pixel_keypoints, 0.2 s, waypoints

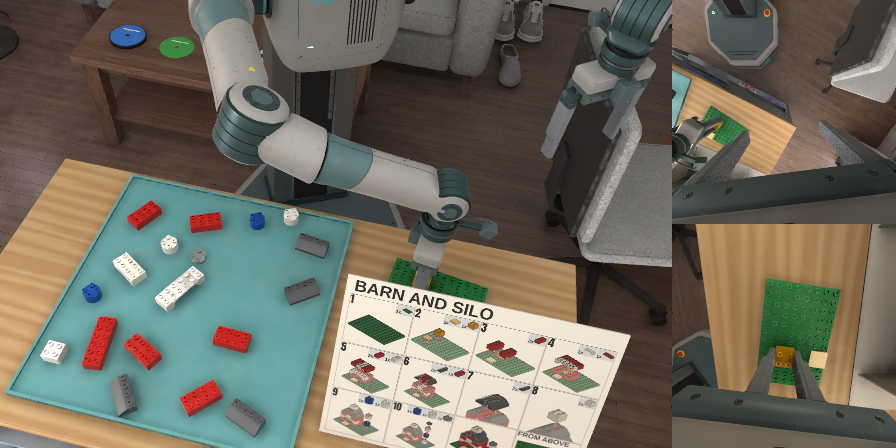R 170 111 1243, -5 62 79, -36 72 -59, 31. L 438 -152 1135, -6 61 79, 91 -29 29, 128. Base. Camera 1064, 6 -61 -79

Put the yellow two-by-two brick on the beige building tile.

R595531501586578494583590509 L767296500773359500708388500 B500500501
